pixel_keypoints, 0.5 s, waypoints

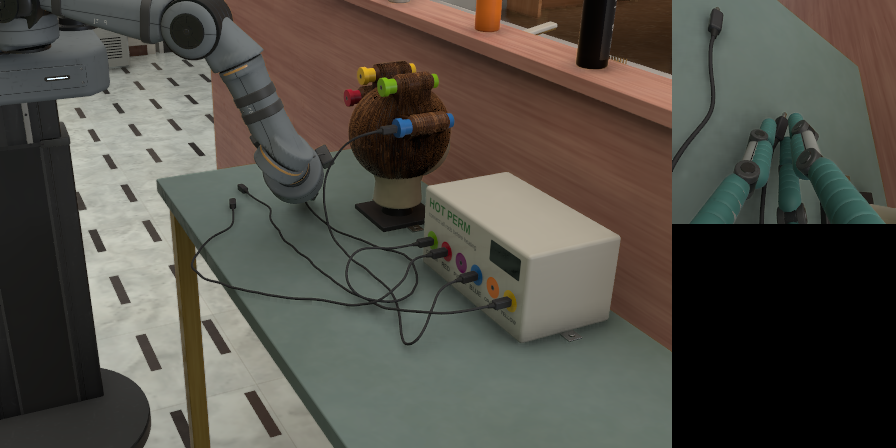R -60 -62 1634, 7 15 99, 4 -99 15, 17. Base. Camera 659, 0 -91 -42

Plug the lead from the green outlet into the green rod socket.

R420337445457377438461361435 B500500500
